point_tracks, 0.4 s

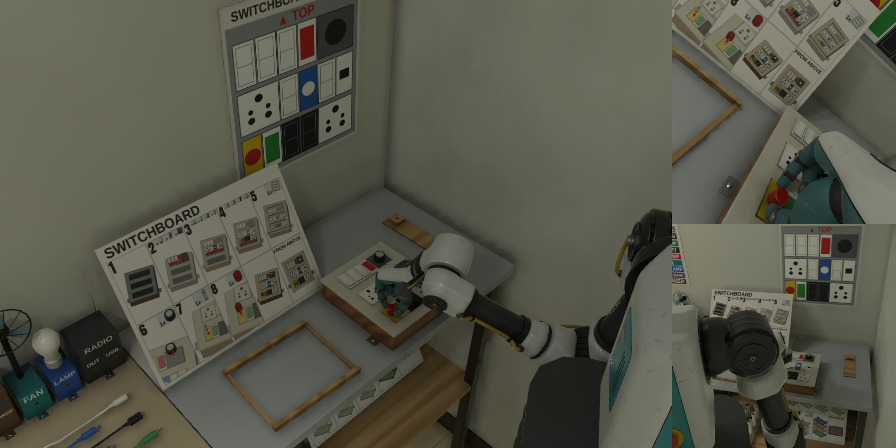R 113 168 1349, -2 77 63, -71 -46 54, 9, tips 16 30 124, 16 63 125, 6 45 69, -10 41 62, -22 41 56. Base. Camera 1051, 0 -78 -63
0: (395.4, 262.6, 1.273)
1: (396.0, 309.8, 1.342)
2: (385.3, 302.3, 1.357)
3: (0.016, 0.030, 0.124)
4: (0.016, 0.063, 0.125)
5: (0.006, 0.045, 0.069)
6: (-0.010, 0.041, 0.062)
7: (-0.022, 0.041, 0.056)
base: (0.000, 0.000, 0.000)

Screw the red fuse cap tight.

0: (395.4, 262.5, 1.273)
1: (394.9, 308.9, 1.344)
2: (386.6, 303.0, 1.356)
3: (0.001, 0.035, 0.124)
4: (0.029, 0.058, 0.125)
